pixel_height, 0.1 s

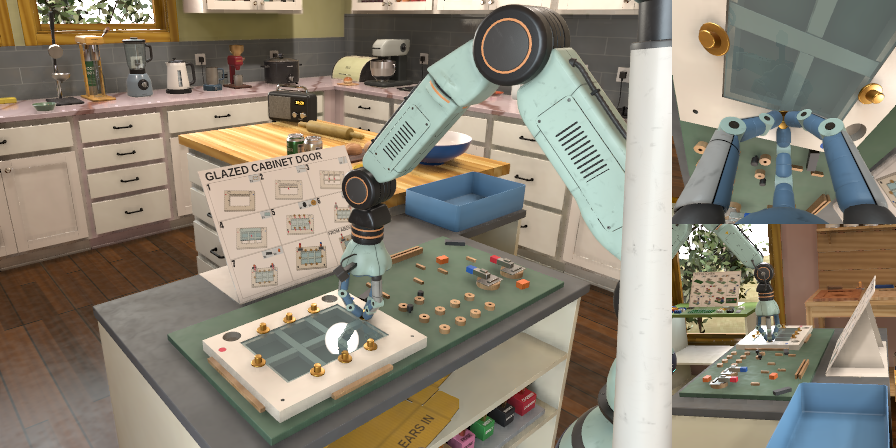R 57 535 944, -1 100 1, -46 -1 89, 7, tips 0 -11 145, 8 5 145, -12 6 145. Base. Camera 586, 0 35 94, 100 0 0

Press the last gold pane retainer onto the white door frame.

R364309052500500500493t500500499i499499500m501499499
